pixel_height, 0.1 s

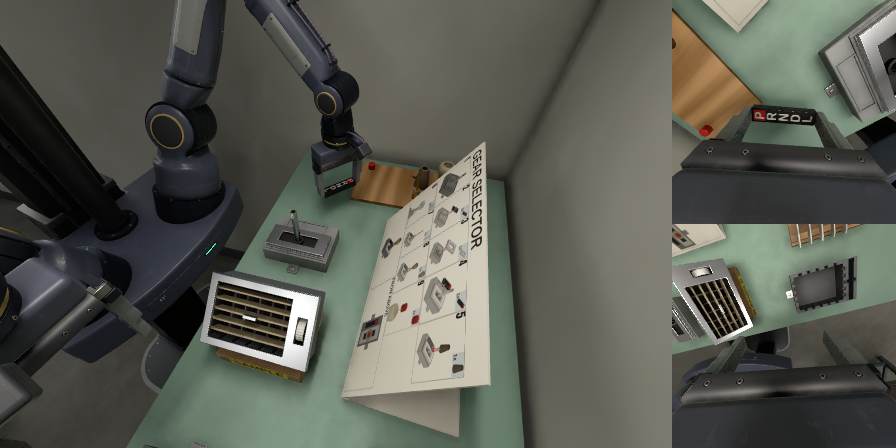R -242 308 79, 0 100 0, -45 0 -89, 110. L -4 501 571, 0 100 0, -86 0 -51, 89. Base. Camera 592, -2 75 66, 100 2 0

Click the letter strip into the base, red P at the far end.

R083380284500500500500 L331188090500520500490 B500500500
